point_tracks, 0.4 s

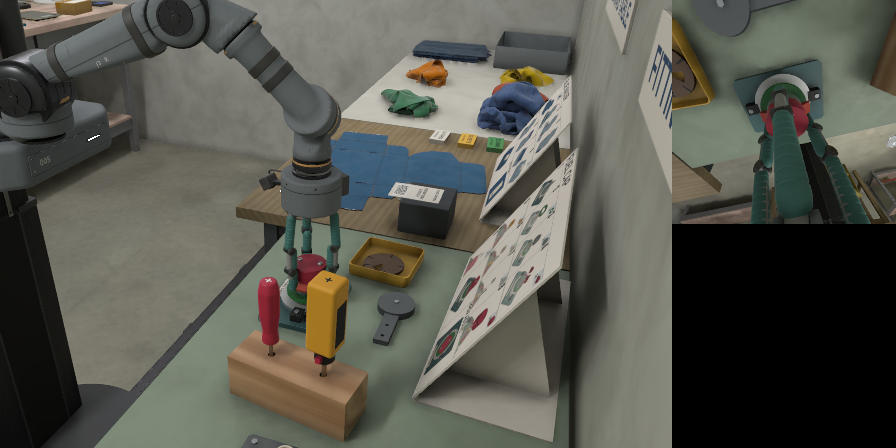R -46 91 1064, -3 88 47, 19 46 -87, 58. Base. Camera 646, 3 -88 -47
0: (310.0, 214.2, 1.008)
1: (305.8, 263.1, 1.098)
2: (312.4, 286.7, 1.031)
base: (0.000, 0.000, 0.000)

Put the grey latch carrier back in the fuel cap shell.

0: (310.3, 219.1, 1.013)
1: (306.5, 268.7, 1.098)
2: (312.3, 289.7, 1.039)
